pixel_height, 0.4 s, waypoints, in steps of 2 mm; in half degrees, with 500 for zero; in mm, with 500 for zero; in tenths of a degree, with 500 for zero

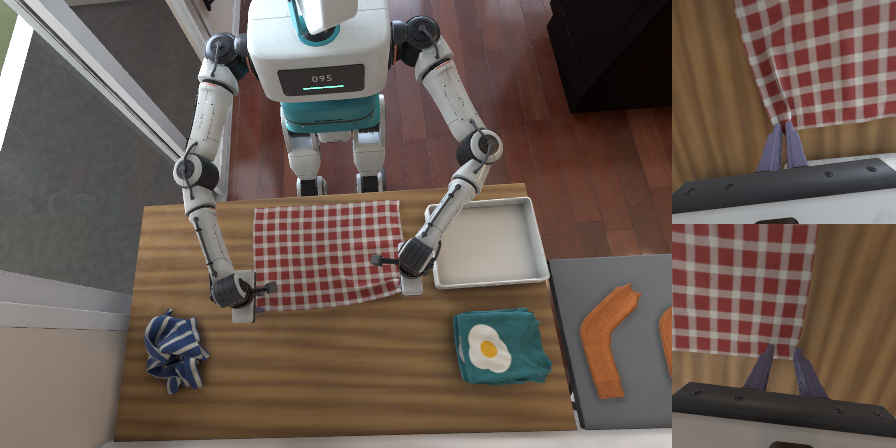R -300 1070 103, 0 100 0, 4 0 -100, 36. L 122 1055 154, 0 100 -8, -4 8 100, 9. Base. Camera 1899, -7 95 30, 100 7 0

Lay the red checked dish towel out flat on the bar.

R260301406500500500494 L403281422500500500498 B500500500
